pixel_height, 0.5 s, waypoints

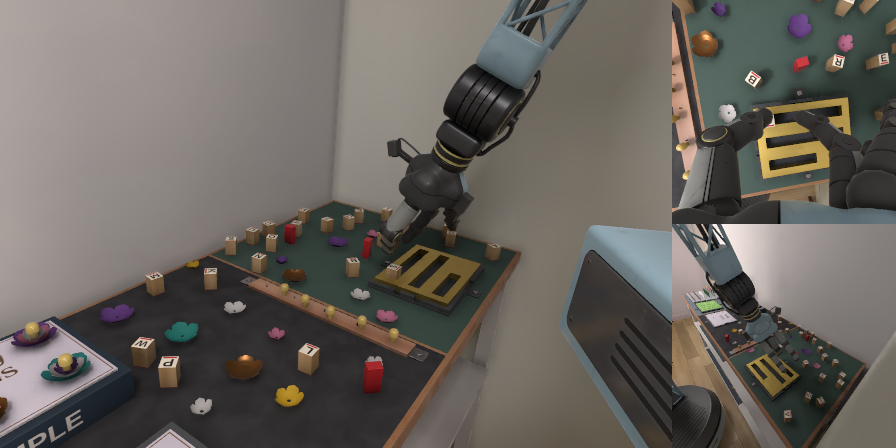R 136 311 721, -26 91 34, 68 -8 73, 31, tips 0 -28 176, 30 124 157, 0 26 178, -30 125 157. Base. Camera 394, 2 37 93, 100 -6 0

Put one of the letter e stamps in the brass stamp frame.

R403216091484562492499t500500500i500500500m500500500r500499500 B500500500
